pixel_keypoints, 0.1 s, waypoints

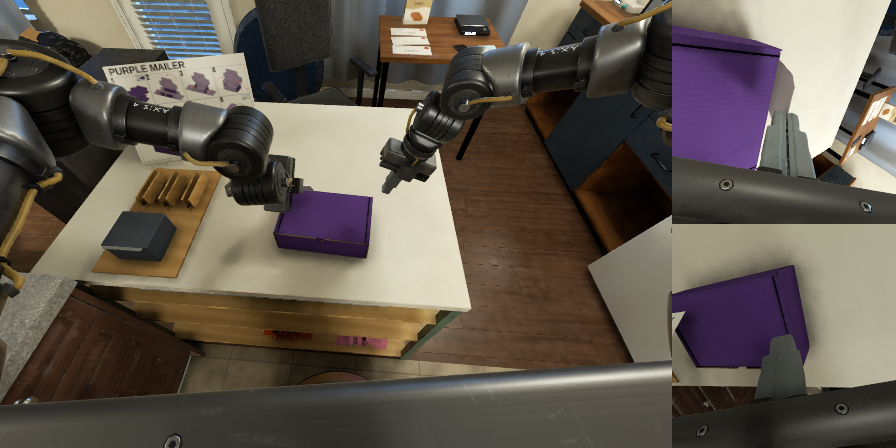R 124 -88 672, -31 51 80, 94 29 18, 0. L -106 -95 660, 9 -14 99, 10 -98 -15, 0. Base. Camera 679, 0 -57 -82

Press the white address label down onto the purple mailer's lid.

R576392499545443498554447500 L488456506495442502494460505 B500500500
